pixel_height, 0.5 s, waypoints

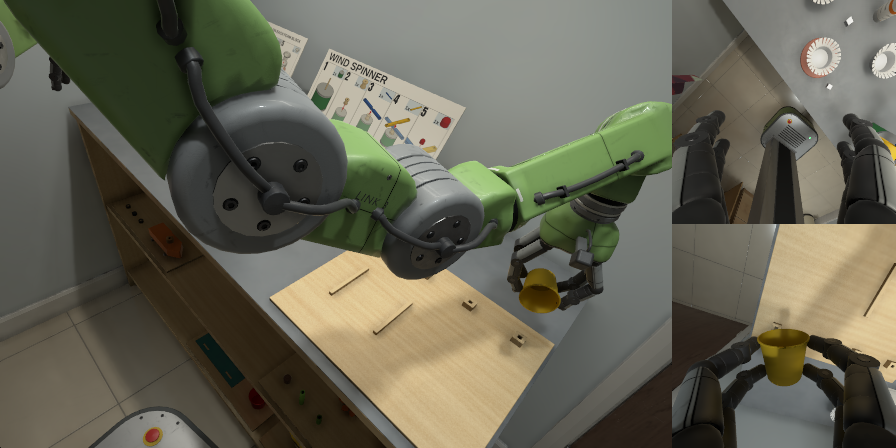R 376 422 410, 1 100 0, -90 1 43, 49, tips 18 -33 147, 18 33 147, -18 29 146, -18 -28 146. L -425 334 770, 0 100 0, 100 0 8, 126, tips 18 74 147, 18 -74 147, -18 -74 147, -18 74 147. Base. Camera 568, 8 63 77, 99 -12 0

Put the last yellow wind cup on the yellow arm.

R497243190500425501498t500501500i500499500m500498500r500502500 L100083234500500500500 B500500500
